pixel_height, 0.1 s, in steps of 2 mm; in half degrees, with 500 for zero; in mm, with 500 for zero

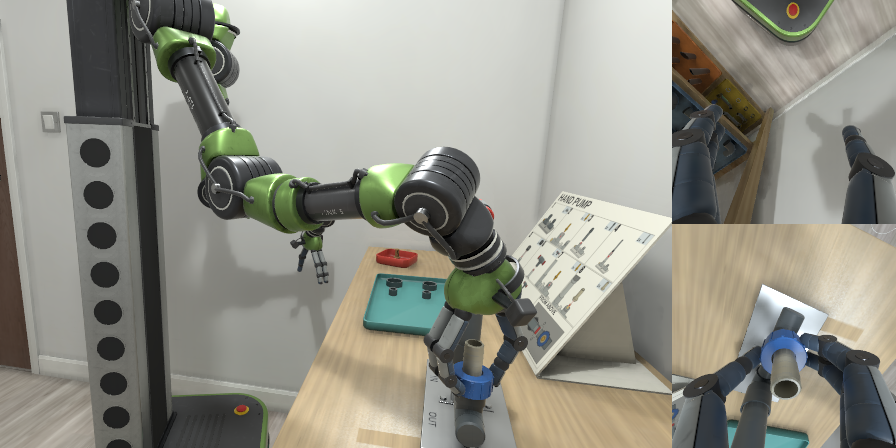R 173 263 434, -2 100 0, -97 -2 -23, 38, tips 0 -29 145, 12 25 146, -12 26 146. L -75 415 1297, 0 100 0, -59 0 81, 126, tips 0 75 145, 12 -74 147, -12 -74 147. Camera 1103, 1 18 98, 100 -3 0

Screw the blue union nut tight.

R471373420499573498485t500517496i500488497m500487497 L310272344
